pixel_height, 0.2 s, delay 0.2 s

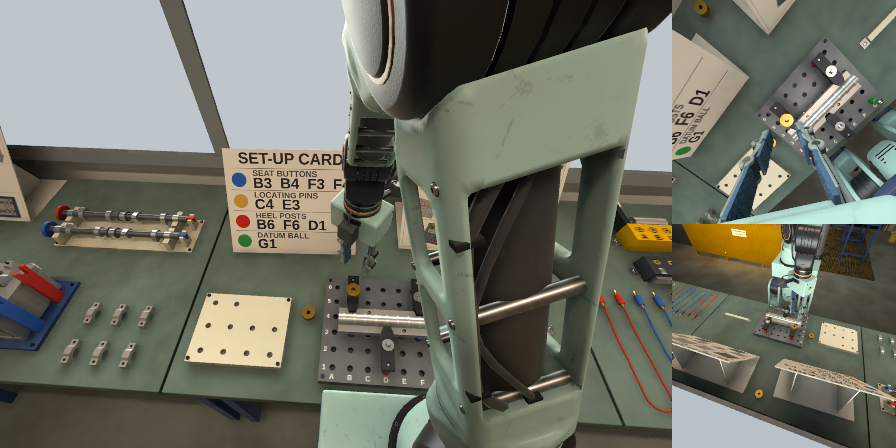R 43 575 368, -1 100 2, 81 1 -59, 40. Base. Camera 786, 0 77 63, 100 0 0

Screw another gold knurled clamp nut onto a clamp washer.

R362217302501480499500 B500500500
